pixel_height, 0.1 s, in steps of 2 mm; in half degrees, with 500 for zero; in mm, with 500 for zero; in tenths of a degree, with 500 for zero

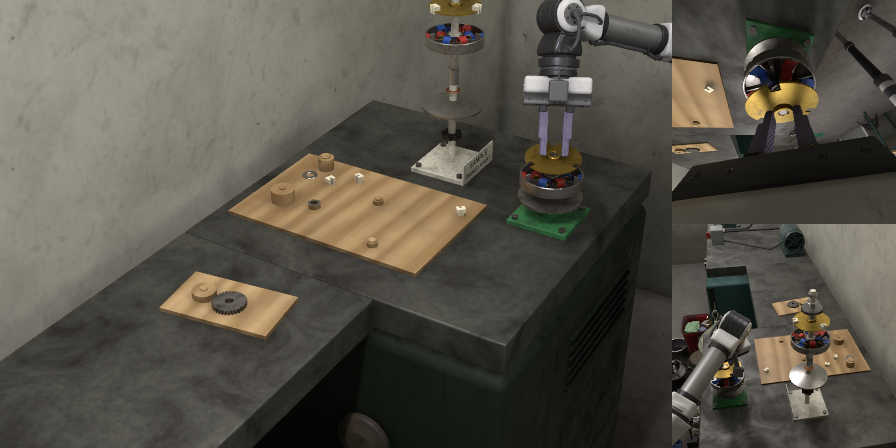R 343 858 1617, -7 88 -47, 99 0 -15, 25. Base. Camera 1856, -2 52 85, 100 3 0

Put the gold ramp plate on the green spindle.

R553151496500500500494 B500500500
